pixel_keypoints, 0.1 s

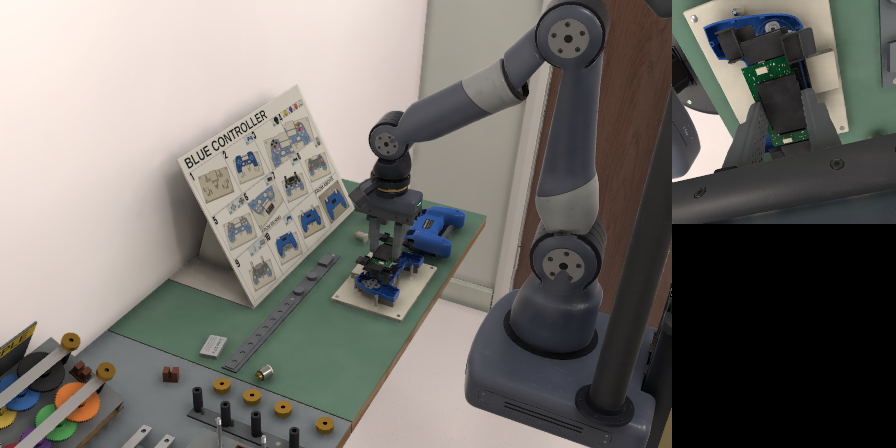R 91 44 1452, -3 86 51, -90 -24 36, 33. Base. Camera 858, 4 -86 -51

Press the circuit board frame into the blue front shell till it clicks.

R552448500558538502538530499 B500500500
